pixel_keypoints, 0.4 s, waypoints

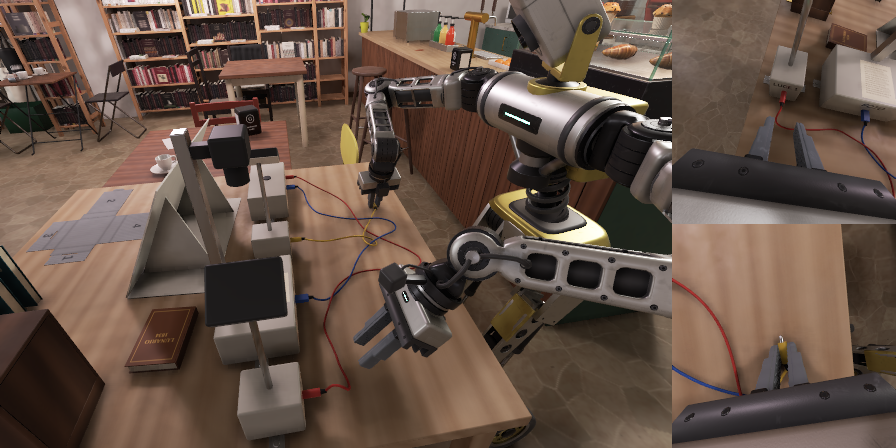R 116 -63 1032, -5 61 79, 97 -17 19, 11. L 44 180 491, -61 70 36, -15 -56 82, 28. Base. Camera 556, -3 -82 -57

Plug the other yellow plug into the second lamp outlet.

R540401467530448470536446469 L587607500
